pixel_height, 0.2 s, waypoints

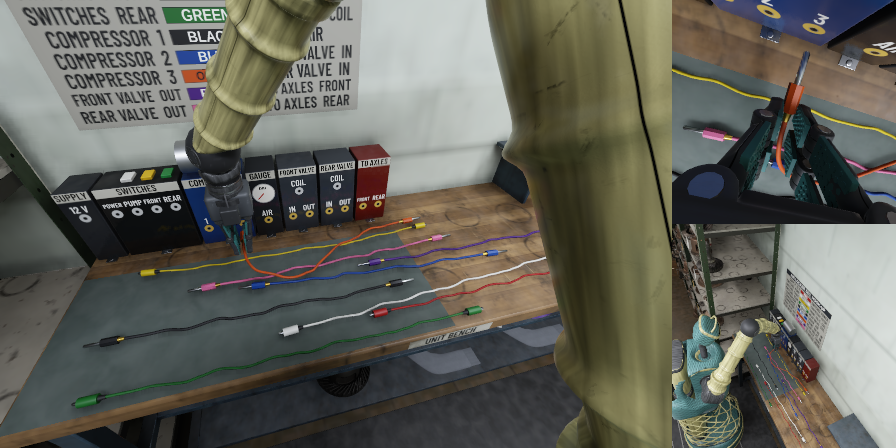R -212 428 474, -2 100 8, 97 0 26, 13. Head -4 39. Camera 499, 0 62 78, 100 0 0

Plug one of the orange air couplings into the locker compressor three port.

R242242062500500500487
